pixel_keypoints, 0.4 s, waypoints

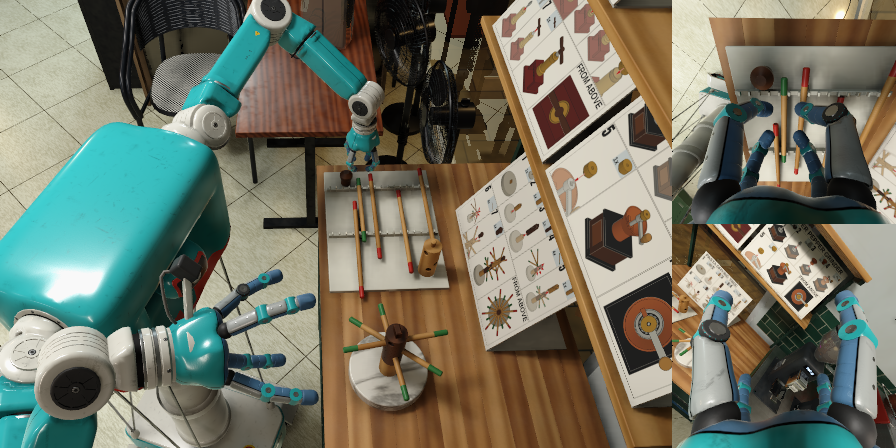R -51 120 618, 91 -9 39, 30 80 -51, 126, tips 0 -73 123, 72 0 123, 0 72 123, -72 0 123. L 67 -164 1504, -3 61 79, 67 -58 47, 36, tips 0 25 123, 25 0 123, 0 -25 123, -25 0 123. Base. Camera 2054, 2 -61 -79

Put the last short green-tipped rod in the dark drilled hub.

R342691500437577500471757500 L526393521528433517519445522t500494498i493500497m500507498r507500497 B500500500
